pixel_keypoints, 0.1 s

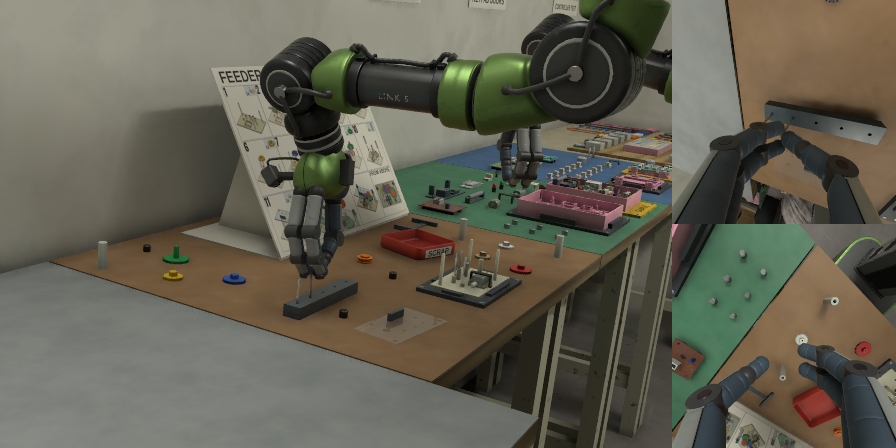R 300 -83 1529, -8 97 25, 25 26 -93, 31, tips 0 -25 146, 12 23 147, -12 23 146. L -24 52 1129, -7 99 -10, 49 12 86, 0, tips 0 6 145, 12 -8 146, -12 -5 146. Base. Camera 391, 9 -96 -25

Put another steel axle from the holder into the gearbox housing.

R685320500668421502683431498t500500500i500500500m500500500 L489397490488541491477538488t500498500i500501500m500501501 B500500500
